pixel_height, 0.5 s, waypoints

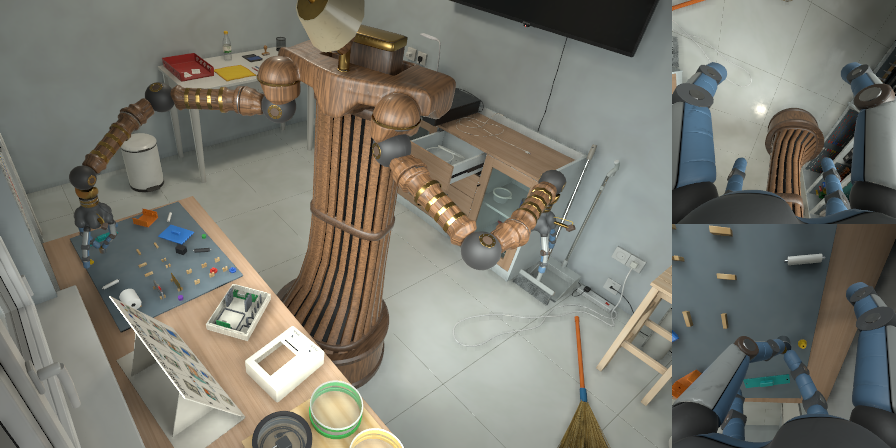R -800 1178 1315, -1 100 -5, -100 -1 3, 5, tips 0 -12 178, 116 0 177, 0 13 179, -124 0 174. L 749 1068 1276, 0 100 0, 23 0 -97, 195, tips 0 110 179, 110 0 179, 0 -110 179, -110 0 179. Base. Camera 1279, 4 62 79, 100 -6 0

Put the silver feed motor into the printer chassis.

R141259102500482499495t500516490i500500500m500474482r495500496 L524247211 B500500500
